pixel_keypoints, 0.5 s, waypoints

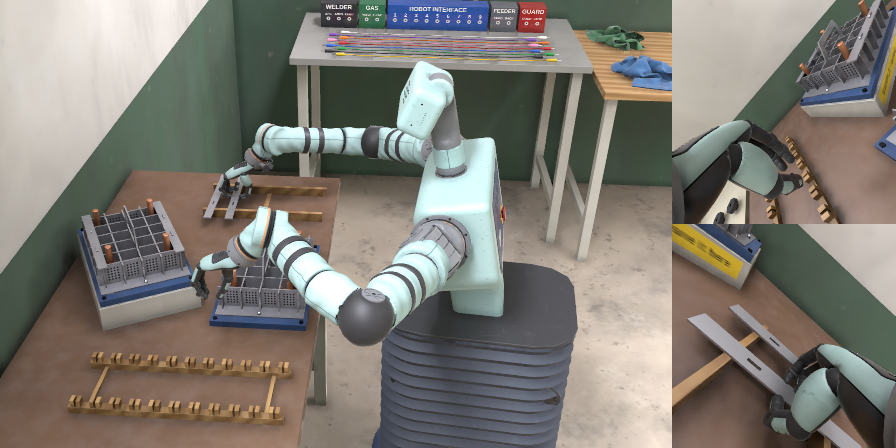R -276 -68 2196, -5 91 42, -100 -8 4, 8, tips 15 24 90, 15 53 92, 5 37 57. L -243 135 1575, -14 84 52, 99 16 1, 14, tips 12 -26 105, 17 -52 105, 3 -52 105. Base. Camera 1105, 0 -85 -52

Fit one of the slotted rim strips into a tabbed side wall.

R399394497402456497395455497t500504499i500496499m500500498 L381526500386603500367599500t500500500i500501500m500500500 B500500500
